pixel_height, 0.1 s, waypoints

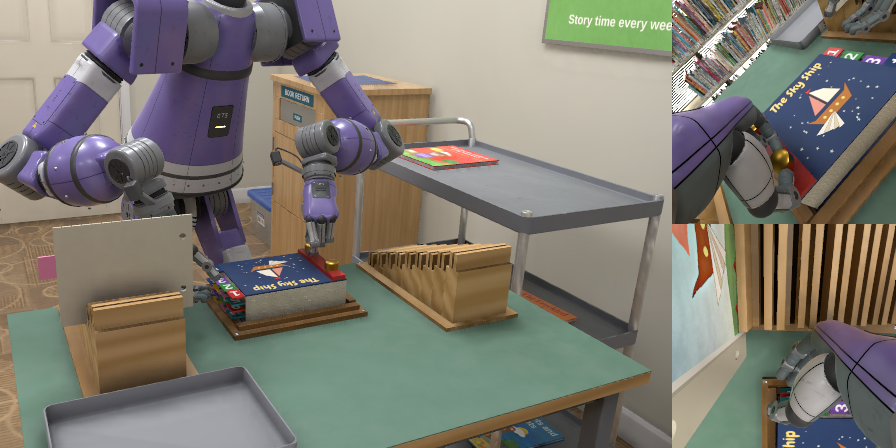R -189 446 1021, 86 50 -11, -49 87 6, 27, tips 15 26 124, 21 68 125, 4 68 125, -12 69 122. L -25 462 1230, -1 100 1, -16 -2 99, 11, tips 17 -28 106, 18 -64 107, 7 -45 63, -10 -42 56. Base. Camera 538, 1 31 95, 100 -4 0

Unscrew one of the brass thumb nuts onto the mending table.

R205283093500500499501t500500500i500501500m500499500r500500500 L311251076500397498489t500494497i501508497m500500500r500500500 B500501500
